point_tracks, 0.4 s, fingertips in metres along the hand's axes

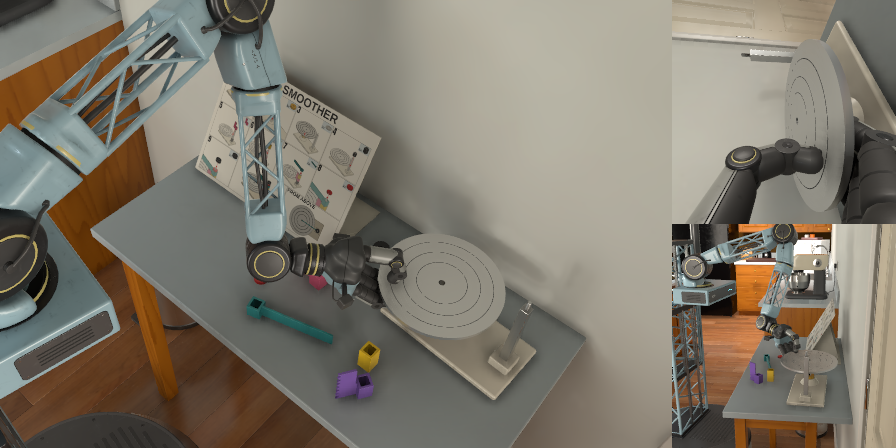R 144 90 1346, 97 13 22, -25 62 74, 1, tips 0 26 139, 30 49 179, 0 50 179, -30 51 178. Base. Camera 2026, 6 -65 -76
0: (350.0, 262.9, 1.320)
1: (412.4, 267.2, 1.338)
2: (408.7, 273.5, 1.354)
3 thumb: (0.000, 0.026, 0.139)
4 index: (0.030, 0.049, 0.179)
5 middle: (0.000, 0.050, 0.179)
6 ring: (-0.030, 0.051, 0.178)
base: (0.000, 0.000, 0.000)

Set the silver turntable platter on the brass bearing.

0: (351.9, 265.3, 1.323)
1: (414.2, 269.4, 1.341)
2: (410.8, 275.3, 1.355)
3 thumb: (0.000, 0.031, 0.134)
4 index: (0.030, 0.036, 0.177)
5 middle: (0.000, 0.042, 0.178)
6 ring: (-0.030, 0.044, 0.177)
